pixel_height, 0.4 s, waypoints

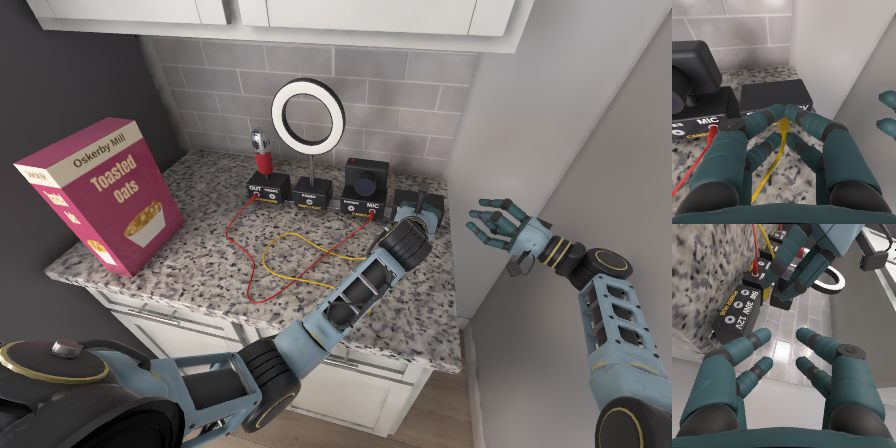R 313 413 469, -69 2 72, -22 -96 -19, 25, tips 19 -21 131, 19 20 132, -19 21 131, -19 -21 131. L 197 442 506, 38 41 83, 91 0 -41, 0, tips 18 6 130, 19 -5 130, -19 -9 131, -19 9 131. Base. Camera 554, 0 68 73, 100 0 0

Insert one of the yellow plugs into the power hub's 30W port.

R478215141500500500499t500500500i500500500m500500500r500500500 L417226057501479500501t500493497i500511495m500514494r500486494 B500500500
